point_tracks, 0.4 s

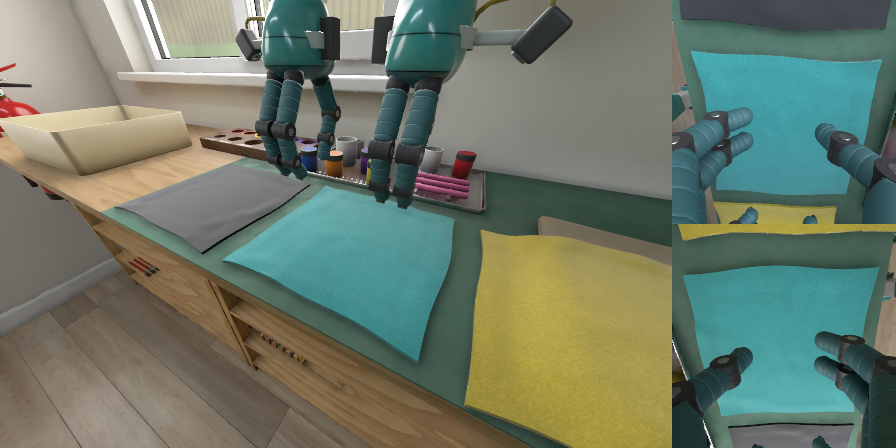R 74 -50 244, 0 82 58, -49 50 -71, 51, tips 0 -35 146, 12 33 147, -12 33 147. L -35 -88 293, 0 82 57, 51 -49 71, 51, tips 0 35 145, 12 -34 147, -12 -34 147. Base. Head 25 35. Camera 210, 0 -82 -57
0: (429.7, 33.6, 0.175)
1: (410.5, 166.6, 0.270)
2: (392.5, 190.1, 0.219)
3: (0.000, -0.035, 0.146)
4: (0.012, 0.033, 0.147)
5: (-0.012, 0.033, 0.147)
10: (300.1, 36.7, 0.224)
11: (323.1, 148.6, 0.318)
12: (290.5, 164.0, 0.268)
13: (0.000, 0.035, 0.145)
14: (0.012, -0.034, 0.147)
15: (-0.012, -0.034, 0.147)
base: (0.000, 0.000, 0.000)
head: (0.436, 0.611)

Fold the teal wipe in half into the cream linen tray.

0: (426.0, 72.4, 0.189)
1: (409.0, 185.8, 0.284)
2: (391.7, 212.2, 0.233)
4: (0.012, 0.034, 0.147)
5: (-0.012, 0.034, 0.147)
10: (304.9, 67.2, 0.238)
11: (325.6, 166.0, 0.332)
12: (295.1, 183.6, 0.281)
13: (0.000, 0.035, 0.146)
head: (0.433, 0.611)
